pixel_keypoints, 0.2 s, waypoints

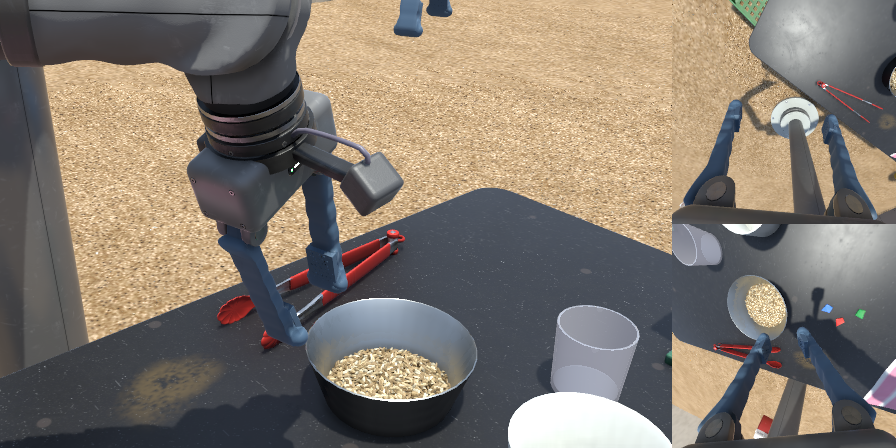R -23 57 559, 15 73 67, -53 63 -57, 42. L 113 -264 924, -2 89 45, -39 41 -83, 124. Camera 1191, 2 -89 -45

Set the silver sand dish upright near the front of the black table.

R453544532510649529465743532 L594094500
